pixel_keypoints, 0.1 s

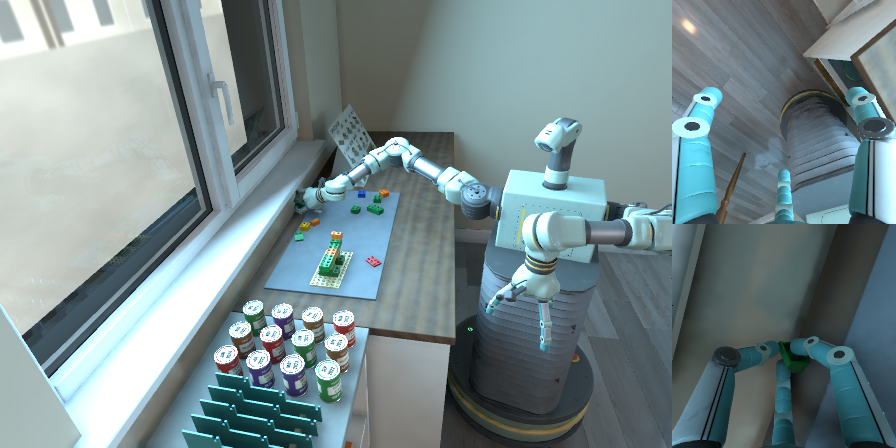R -158 -83 1742, -66 19 73, 46 86 20, 17, tips 0 -15 145, 16 8 146, -15 8 146. L 444 219 962, 7 85 51, -89 -17 41, 142, tips 0 82 147, 71 -41 147, -71 -41 147. Base. Camera 841, -7 -86 -51

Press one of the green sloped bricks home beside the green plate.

R479459500460466501463472499t500506497i489494494m511495495 L698578500 B500500500
